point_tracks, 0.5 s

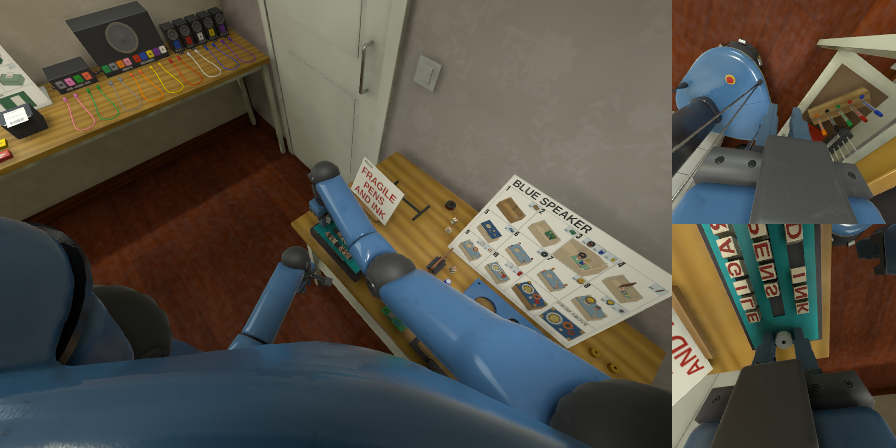R -29 -14 887, 0 51 86, -77 55 -33, 29. L -108 210 908, 0 51 86, 51 -74 44, 20. Base. Camera 1585, 0 -51 -86
0: (325.1, 197.6, 0.783)
1: (331.9, 214.9, 0.895)
2: (320.4, 223.0, 0.879)
10: (299.4, 272.2, 0.805)
11: (306.7, 279.5, 0.917)
12: (300.1, 289.4, 0.900)
base: (0.000, 0.000, 0.000)

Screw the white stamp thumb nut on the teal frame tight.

0: (325.0, 197.1, 0.782)
1: (326.4, 212.3, 0.898)
2: (326.1, 224.9, 0.873)
